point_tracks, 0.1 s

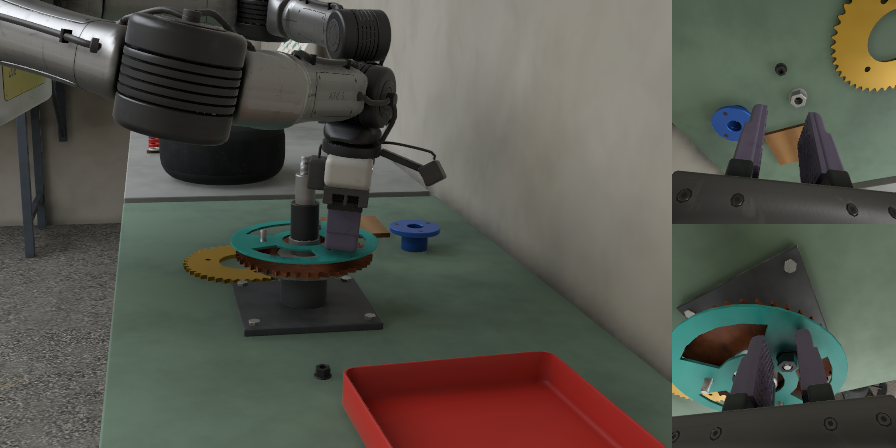R 8 15 1103, -10 96 27, -5 27 -96, 23. L 26 -96 1311, -3 96 27, -95 -11 30, 30. Base. Camera 418, 3 -96 -27
0: (351.6, 137.9, 1.071)
1: (342.1, 230.1, 1.124)
2: (340.4, 240.1, 1.083)
10: (355.8, 73.0, 1.279)
11: (336.8, 155.3, 1.318)
12: (369.8, 158.3, 1.303)
base: (0.000, 0.000, 0.000)

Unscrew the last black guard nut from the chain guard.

0: (348.5, 139.2, 1.061)
1: (348.2, 232.1, 1.116)
2: (330.4, 240.4, 1.080)
10: (355.7, 73.1, 1.279)
11: (336.6, 155.4, 1.318)
12: (369.7, 158.4, 1.303)
